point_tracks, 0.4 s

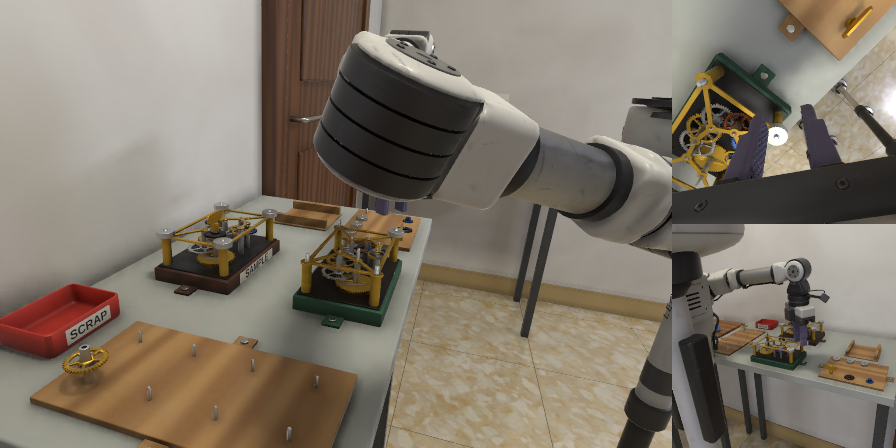R 90 -30 676, -6 94 33, 80 -16 58, 32. Base. Camera 294, 6 -94 -33
0: (399.1, 128.2, 0.636)
1: (378.9, 206.3, 0.661)
2: (402.4, 202.0, 0.691)
base: (0.000, 0.000, 0.000)

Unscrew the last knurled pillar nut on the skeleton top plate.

0: (404.7, 133.7, 0.610)
1: (382.1, 214.1, 0.638)
2: (409.4, 210.9, 0.662)
